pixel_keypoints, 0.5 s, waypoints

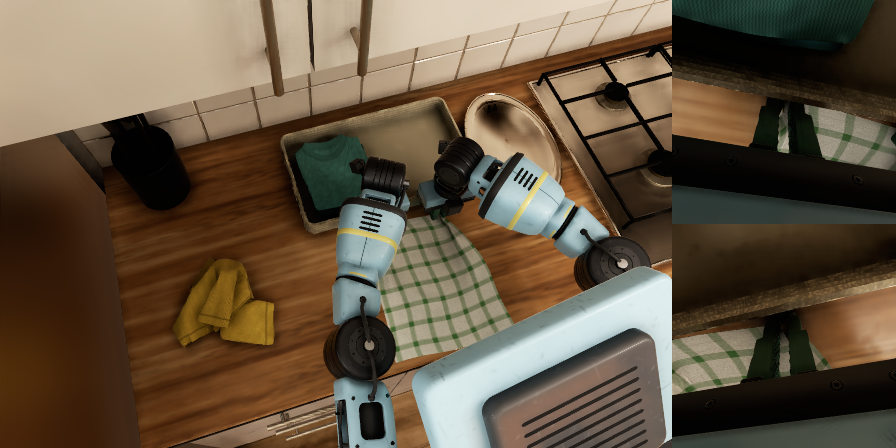R 223 -25 1139, -1 42 91, 96 -25 13, 11. L 85 6 1124, 0 42 91, 96 -26 13, 11. Base. Camera 1944, 1 -42 -91

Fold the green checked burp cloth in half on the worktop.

R608443504594485504603481502 L544464504544501503535504504 B500500500
